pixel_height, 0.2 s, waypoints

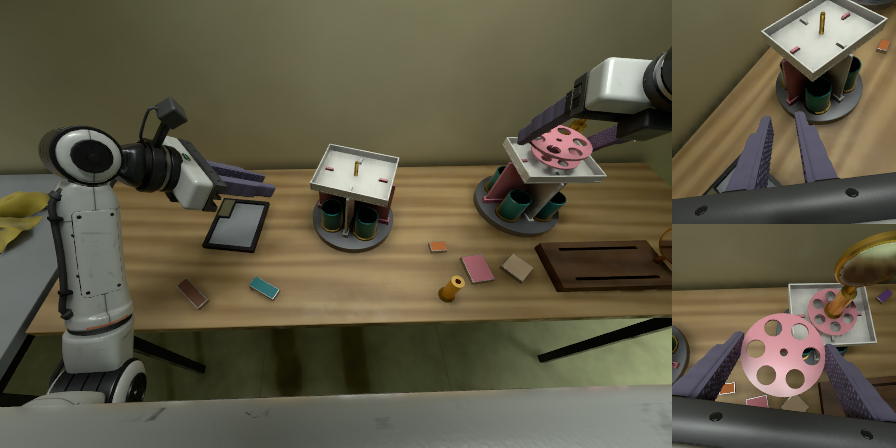R 360 280 368, 10 83 55, 98 0 -18, 93. L -141 382 365, 55 68 48, 64 1 -76, 26. Base. Camera 563, 0 81 58, 100 0 0

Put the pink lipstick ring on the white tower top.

R502134290501484500491 L261184180500500500500 B500500500
